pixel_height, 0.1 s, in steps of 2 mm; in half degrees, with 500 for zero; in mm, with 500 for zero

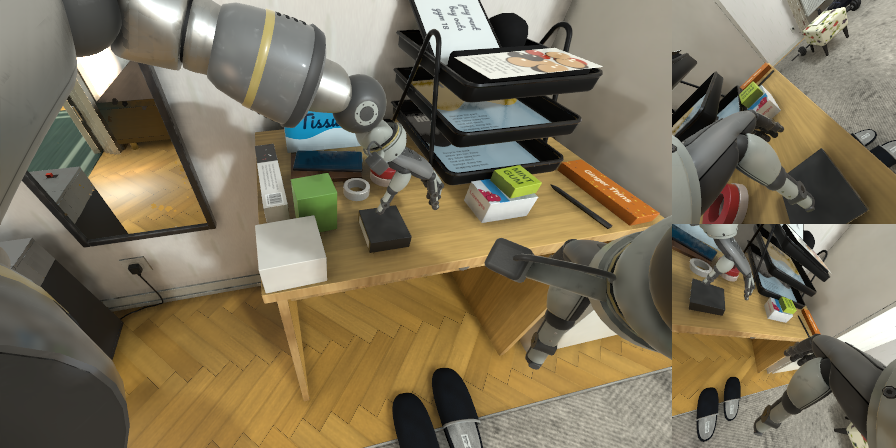R 197 260 140, 0 100 -1, 55 0 84, 81, tips 13 -10 103, 18 89 104, 3 90 105, -11 90 102, -24 88 86. L 126 352 390, -1 100 -7, -98 -3 -19, 81, tips 13 10 103, 18 -89 104, 3 -90 105, -11 -90 102, -24 -88 86. Camera 1157, 0 71 70, 100 0 0

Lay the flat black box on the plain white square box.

R543311448 L391206403506500501500
